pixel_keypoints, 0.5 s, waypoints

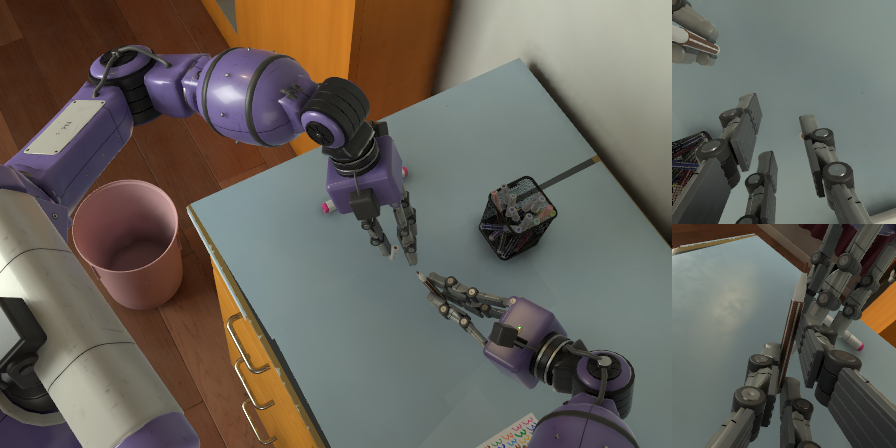R 150 101 1169, -68 -38 62, 57 -81 14, 8. L 86 22 1217, 35 65 68, -93 20 30, 28. Camera 1949, 5 -46 -89

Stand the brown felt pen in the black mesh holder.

R661704510594617495606604495 L530447513
